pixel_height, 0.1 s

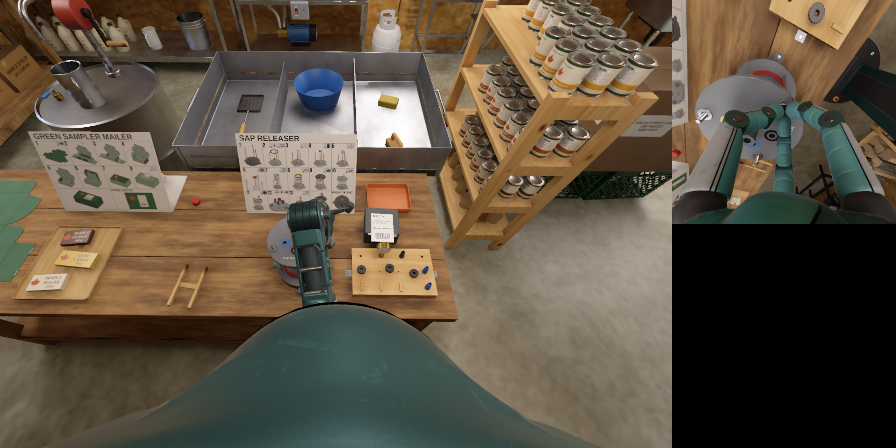R -49 684 377, 0 100 1, -11 1 -99, 6, tips 0 -10 152, 10 6 153, -10 6 153. Base. Head 1 57. Camera 900, 0 84 54, 100 0 0

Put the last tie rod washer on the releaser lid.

R318242213500500500498t500515491i478488485m521488485 B500500500
